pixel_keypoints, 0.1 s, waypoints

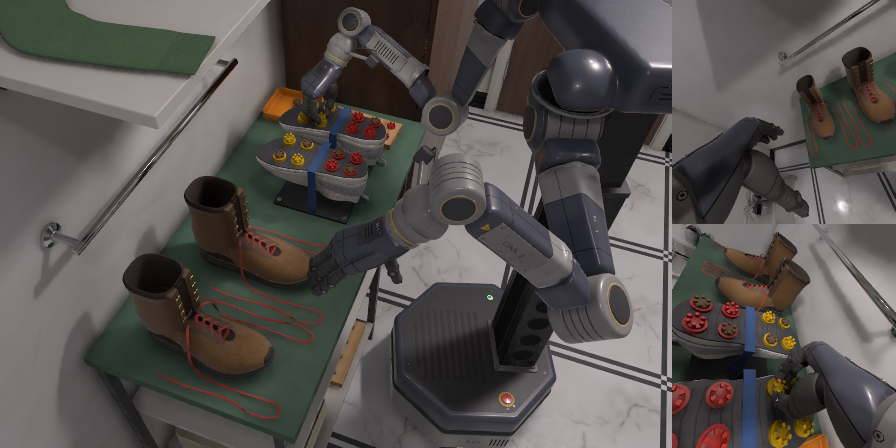R -37 -274 1512, -1 65 76, -78 47 -41, 15, tips 15 30 124, 23 60 126, 6 61 125, -10 43 56, -22 41 51. L 32 78 902, -1 65 76, 100 3 -1, 96, tips 15 12 123, 21 -106 124, 4 -106 125, -13 -107 122, -28 -104 102. Base. Camera 1144, 1 -65 -76

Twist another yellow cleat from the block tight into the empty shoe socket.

R484279501488335499481340503t502517494i498490496m500492497r500499500l500500500 L524498500559578500482574500 B500501500
